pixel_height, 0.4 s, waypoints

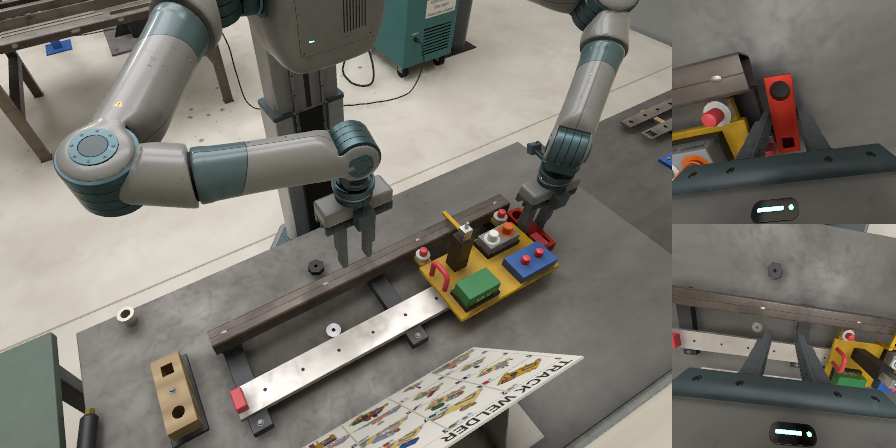R 4 657 489, 0 100 0, 88 0 47, 42. L 439 817 667, 0 100 1, 91 0 41, 45. Base. Camera 835, -4 76 65, 100 5 0

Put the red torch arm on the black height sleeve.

R354254178 L528229017500500500456 B500500500
